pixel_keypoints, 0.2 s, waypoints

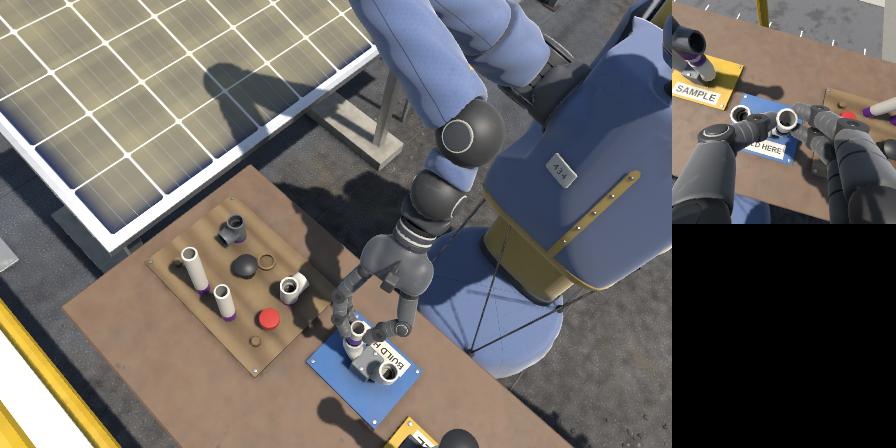R 41 170 825, -39 81 44, -86 -49 16, 15, tips 0 -18 175, 15 19 177, -15 20 177. Base. Camera 939, 8 -48 -87

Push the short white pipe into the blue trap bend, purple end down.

R556571509529659510519649507t500531484i500473488m500473488 B500500500
